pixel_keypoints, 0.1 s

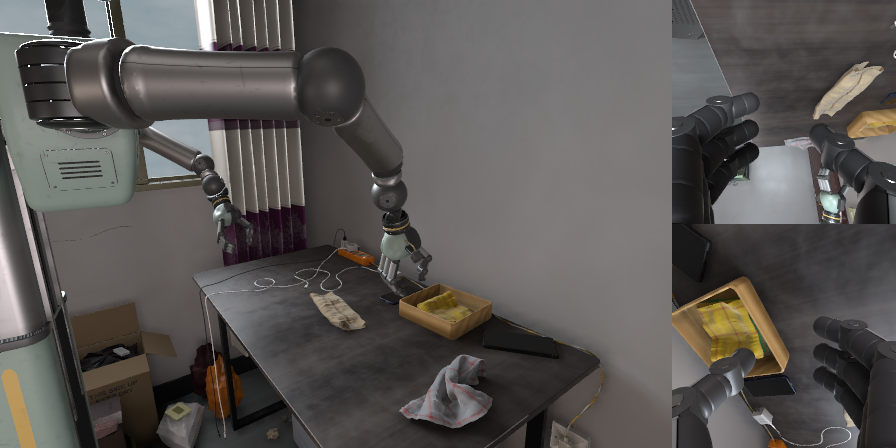R 177 137 886, 27 86 43, -91 38 -19, 46, tips 0 -32 145, 23 31 146, 0 31 147, -23 31 147. L -313 65 1202, 46 85 -27, 83 -29 48, 40, tips 0 30 145, 23 -28 146, 0 -28 146, -23 -27 147. Base. Camera 1255, -4 -97 -23

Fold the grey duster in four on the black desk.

R565526471586585467562596478t500500500i500500500m500499500r500499500 L390482500413523502394534498t500500500i500500500m500500500r500500500 B500500500
